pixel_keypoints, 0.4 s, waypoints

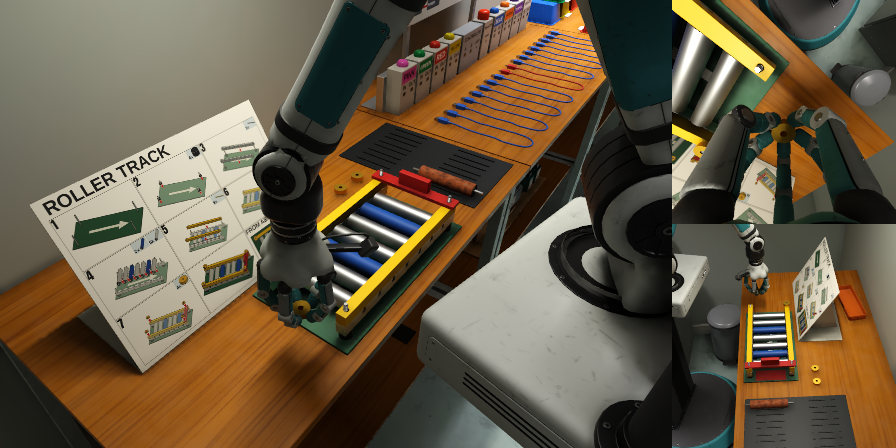R -54 125 738, 1 78 63, -79 38 -47, 23, tips 0 -20 146, 19 -6 146, 12 15 146, -11 15 146, -19 -6 146. Base. Camera 662, -1 -78 -63

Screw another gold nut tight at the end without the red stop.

R485518511489598511486618510t500509496i485503492m491489492r510489492l513504493 B500500500
